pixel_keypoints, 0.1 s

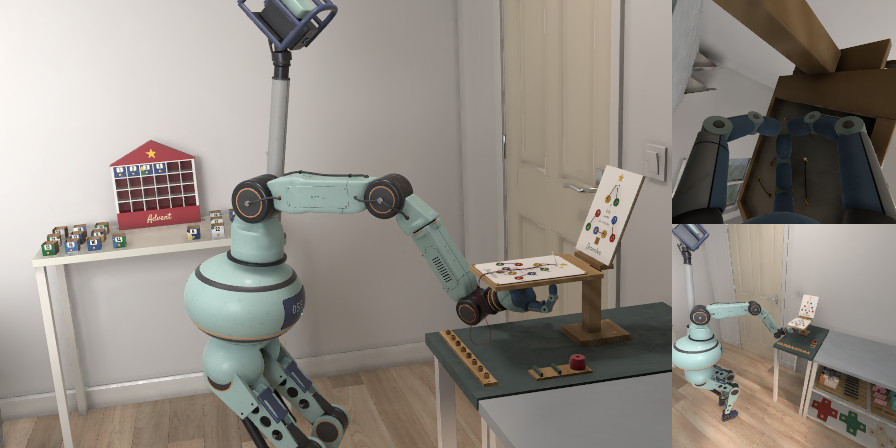R 483 127 1758, 55 -31 -78, -27 -95 18, 10, tips 0 -13 132, 11 7 133, -11 6 133. Base. Camera 1517, -7 -97 -24

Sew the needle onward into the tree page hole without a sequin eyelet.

R679602495721594494716570494t500500500i500500500m500500500 B500500500
